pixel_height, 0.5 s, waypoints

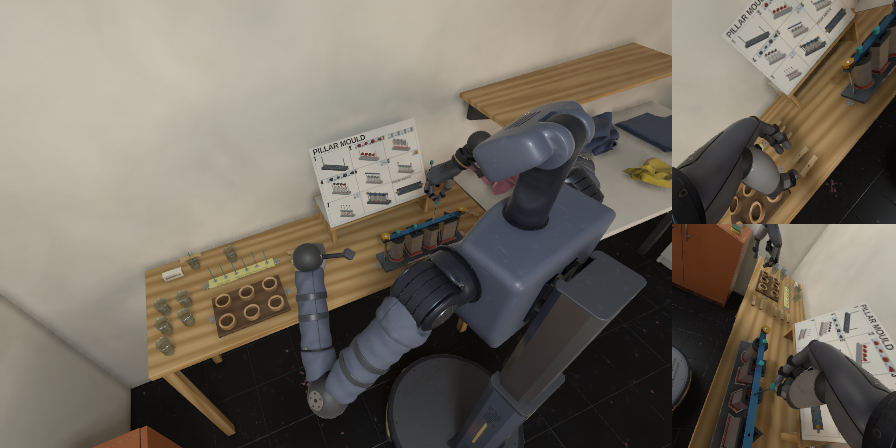R 270 841 895, 0 100 1, -100 0 -3, 0, tips 15 41 124, 21 51 124, 4 52 124, -10 40 66, -21 40 59. L -117 880 651, 0 100 0, 7 0 -100, 31, tips 16 -24 124, 24 -70 125, 7 -70 125, -10 -40 66, -22 -39 59. Base. Camera 1097, -6 72 69, 100 8 0

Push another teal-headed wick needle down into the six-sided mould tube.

R434210195500500499500t500502500i500496498m500500500r500500500l500500500 L320269217500500500499t500500500i500500500r500500499l500500500 B500500500
